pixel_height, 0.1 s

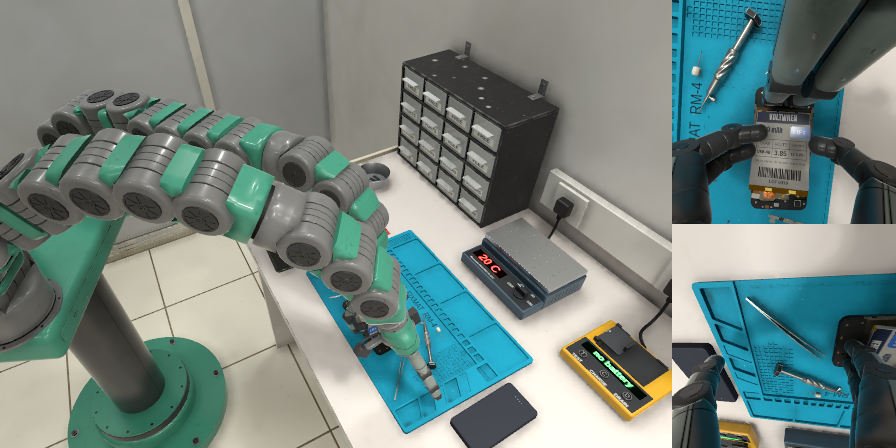R 109 782 453, 29 96 0, -45 14 88, 126, tips 0 -75 145, 12 74 147, -12 75 147. L 52 792 551, 12 97 -21, -87 0 -49, 45, tips 0 33 130, 12 -23 128, -12 -36 132. Camera 819, -3 68 73, 100 4 0

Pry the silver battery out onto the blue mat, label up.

R410362034498500499500t500499500i500493503m500500500 L377319036502500496485t500490496i500499500m500513496
